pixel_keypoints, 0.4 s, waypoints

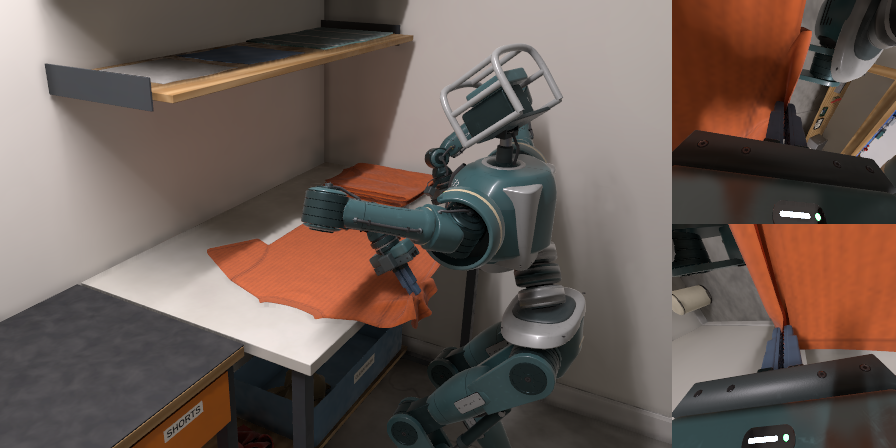R 378 -6 1993, 36 92 16, -79 21 58, 3. L 190 162 1593, 51 86 4, 70 -39 -60, 4. Base. Camera 1595, 1 -92 -39

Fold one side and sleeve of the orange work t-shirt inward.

R610441500625495501621497498 L551536500582595498573602501 B500500500
